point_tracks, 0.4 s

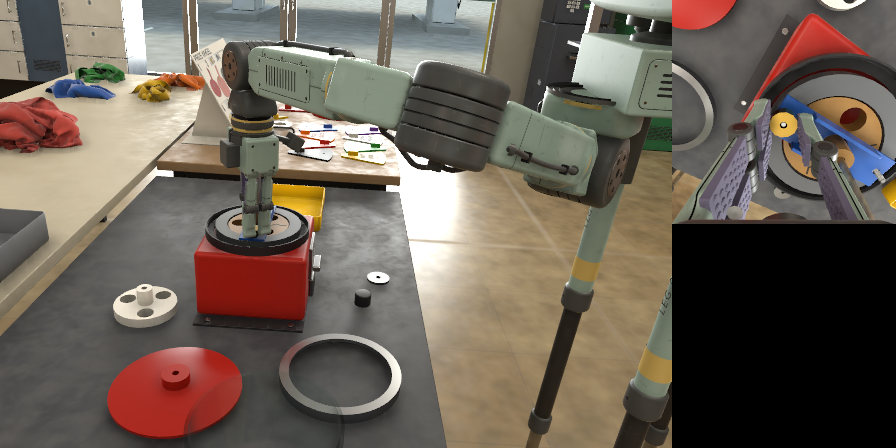R -135 -5 900, -6 91 41, -50 -39 77, 23. Base. Camera 554, 6 -91 -42
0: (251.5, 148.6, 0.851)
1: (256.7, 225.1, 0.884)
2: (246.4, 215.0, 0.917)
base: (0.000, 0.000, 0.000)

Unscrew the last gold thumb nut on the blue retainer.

0: (252.1, 148.6, 0.851)
1: (262.8, 225.3, 0.885)
2: (241.8, 214.8, 0.917)
